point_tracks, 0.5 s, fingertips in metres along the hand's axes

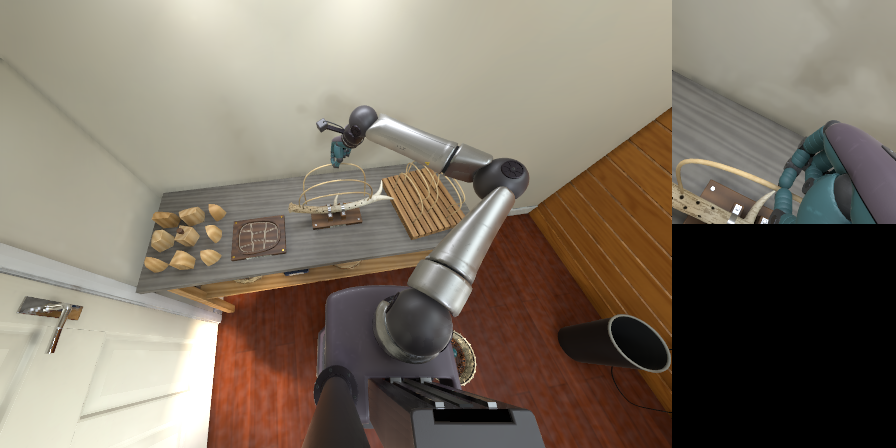R -9 -210 803, -23 69 69, -17 -72 67, 0, tips 17 37 106, 19 52 108, 7 45 62, -10 43 56, -22 41 51. Base. Head 0 60. Camera 865, 0 -50 -87
0: (340.7, 132.1, 0.720)
1: (332.8, 166.1, 0.796)
2: (331.9, 163.0, 0.809)
3 thumb: (0.017, 0.037, 0.106)
4 index: (0.019, 0.052, 0.108)
5 middle: (0.007, 0.045, 0.062)
6 ring: (-0.010, 0.043, 0.056)
7 little: (-0.022, 0.041, 0.051)
base: (0.000, 0.000, 0.000)
head: (0.001, 1.048)

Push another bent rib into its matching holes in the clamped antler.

0: (340.8, 135.0, 0.732)
1: (333.0, 168.5, 0.805)
2: (332.1, 165.6, 0.819)
3 thumb: (0.017, 0.040, 0.106)
4 index: (0.020, 0.047, 0.104)
5 middle: (0.007, 0.044, 0.063)
7 little: (-0.021, 0.041, 0.052)
